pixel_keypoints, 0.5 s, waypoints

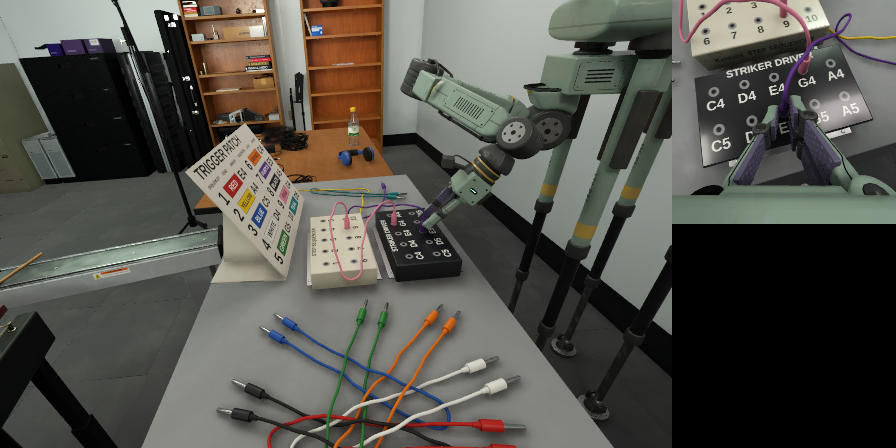R 223 -10 744, -57 65 50, 20 -49 85, 13. Base. Camera 447, -6 -87 -49

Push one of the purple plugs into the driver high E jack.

R630447509592503517592496502 B500500500
